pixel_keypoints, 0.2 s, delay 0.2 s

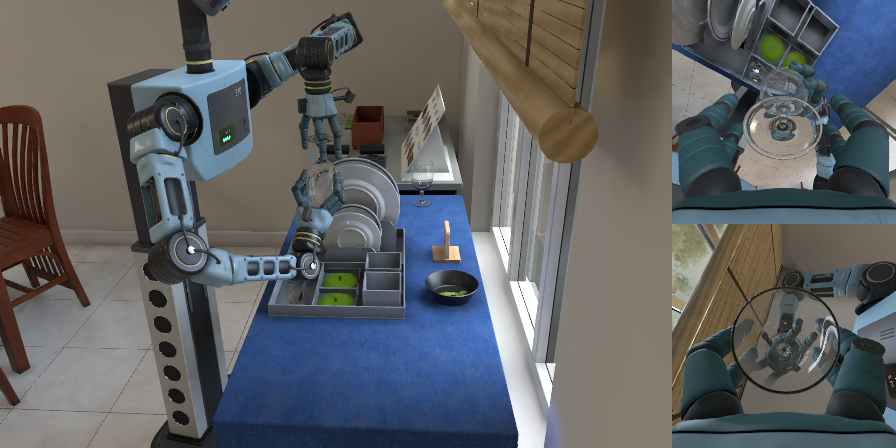R -32 -106 1426, 22 -93 30, -94 -11 33, 61, tips 19 -37 131, 19 40 131, -19 40 131, -19 -39 131. L -35 -177 1394, 4 91 42, 42 36 -83, 95, tips 19 56 131, 19 -55 131, -19 -55 131, -19 55 131. Base. Camera 1591, -4 -91 -42

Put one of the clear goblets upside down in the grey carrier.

R474502500499434502474431498t500522496i503469494m503464491r503531493 L482315502494401500474381504t500500500i500500500m500499500r500500500 B500500500
